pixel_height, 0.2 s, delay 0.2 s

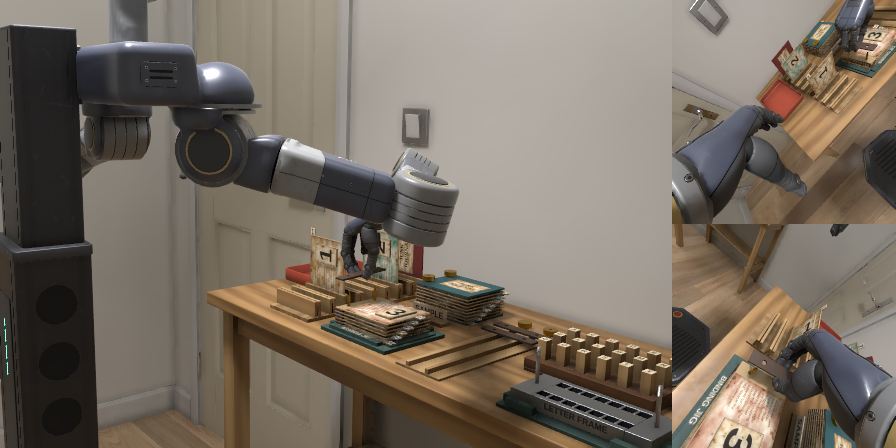R 54 341 1394, -2 100 2, -66 -2 75, 18, tips 15 30 124, 23 62 126, 6 62 125, -10 43 56, -22 42 51. L -266 184 1586, -10 99 -7, -92 -12 -37, 96, tips 15 12 123, 21 -106 124, 4 -106 125, -13 -107 122, -28 -104 102. Base. Camera 443, 0 18 98, 100 -2 0

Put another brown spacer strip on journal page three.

R359273095501500500485t501511497i499494498m500495498r500500500l501499501 L210175259 B500500500
